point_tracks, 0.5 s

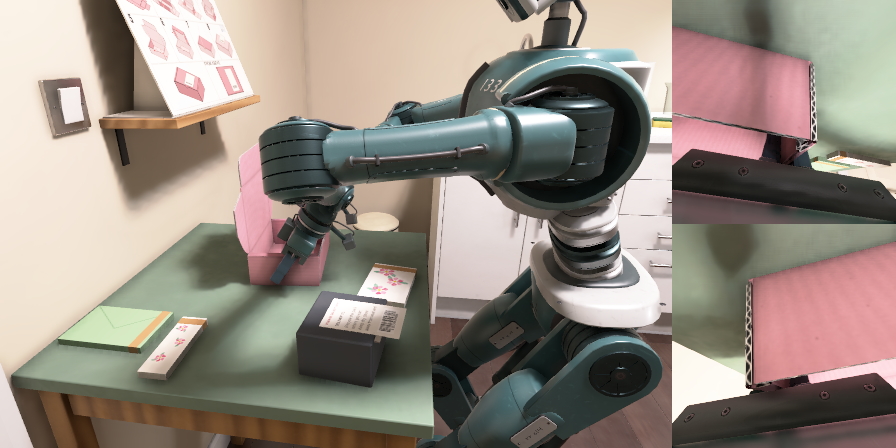R -107 29 1045, -61 72 32, -7 36 -93, 12. L -115 101 860, -53 77 35, -8 36 -93, 9. Base. Camera 1217, -2 -93 -37
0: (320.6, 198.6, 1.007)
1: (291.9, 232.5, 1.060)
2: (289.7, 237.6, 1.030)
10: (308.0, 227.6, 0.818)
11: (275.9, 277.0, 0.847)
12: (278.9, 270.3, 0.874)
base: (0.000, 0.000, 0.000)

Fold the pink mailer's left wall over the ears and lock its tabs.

0: (321.4, 202.8, 1.009)
1: (292.2, 235.9, 1.063)
2: (290.0, 241.1, 1.033)
10: (311.8, 235.9, 0.823)
11: (273.1, 280.0, 0.850)
12: (276.1, 273.4, 0.876)
